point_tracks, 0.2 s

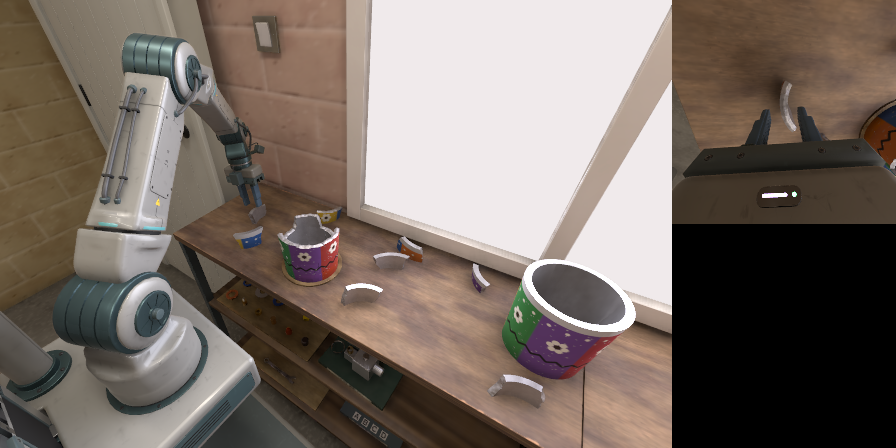R -267 -70 962, 12 85 51, 90 12 -42, 38. Camera 579, -2 -80 -60
0: (240.8, 165.4, 0.901)
1: (244.3, 200.2, 0.974)
2: (258.6, 201.9, 0.950)

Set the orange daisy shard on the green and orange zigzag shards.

0: (242.6, 168.2, 0.908)
1: (246.0, 202.6, 0.981)
2: (260.2, 204.3, 0.957)
